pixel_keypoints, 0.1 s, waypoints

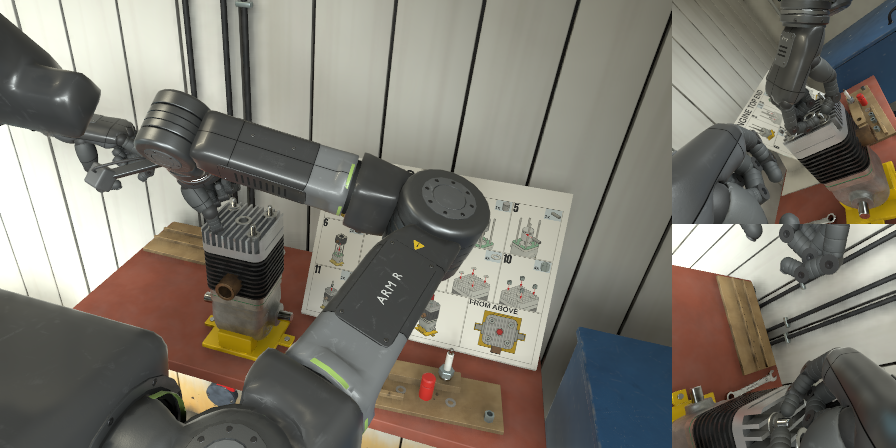R -177 1 750, 25 77 58, -31 -51 80, 3, tips 18 33 107, 19 58 108, 7 45 65, -10 42 58, -22 41 52. L -315 -59 779, 33 81 49, -94 29 16, 17, tips 17 -24 106, 17 -69 108, 6 -43 74, -10 -41 66, -22 -39 60. Base. Camera 633, 5 -85 -52

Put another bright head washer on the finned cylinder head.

R349398499383506497381493503t500495500i500505500m500499502r500499501l501499501 L255338500289447500307438501t500500500i500500500m500500500r500501500l501500500 B500500499
